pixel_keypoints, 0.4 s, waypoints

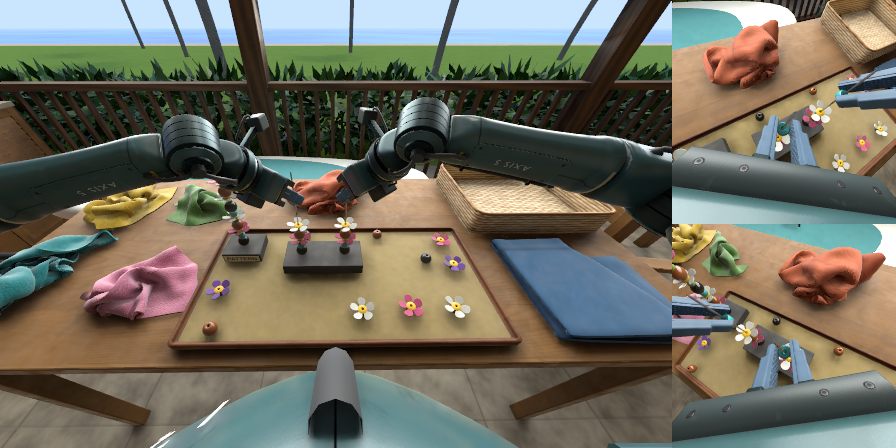R 24 -61 467, -41 27 87, 76 -43 49, 17. L -89 -57 469, 44 19 88, 77 41 -48, 18. Base. Head 0 41. Camera 483, 0 -75 -66

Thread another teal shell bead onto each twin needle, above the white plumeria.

R544460584505487569515478561 L419463585464490571455481563
